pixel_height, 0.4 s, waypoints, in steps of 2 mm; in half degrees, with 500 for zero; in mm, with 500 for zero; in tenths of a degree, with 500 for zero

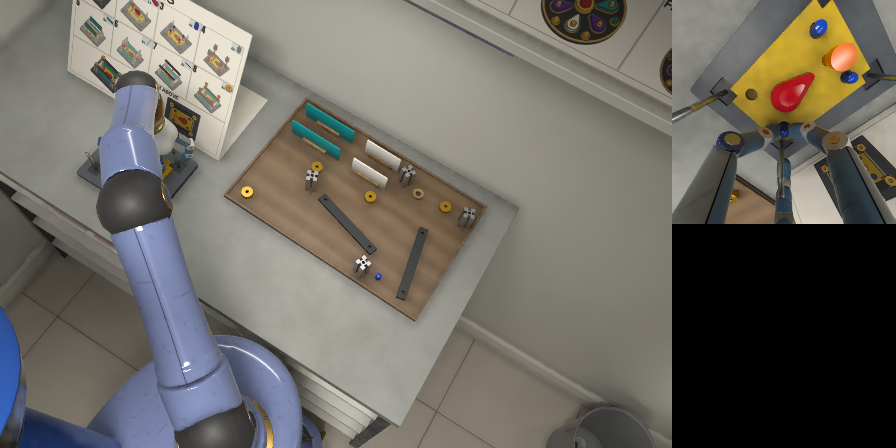R -276 1185 651, 0 100 2, 23 -2 97, 31, tips 0 -13 147, 13 7 147, -37 21 147. Base. Camera 2079, 7 91 40, 100 -7 0

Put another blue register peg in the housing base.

R162161445500500500497t500500499i500499499m500500500 B500500500
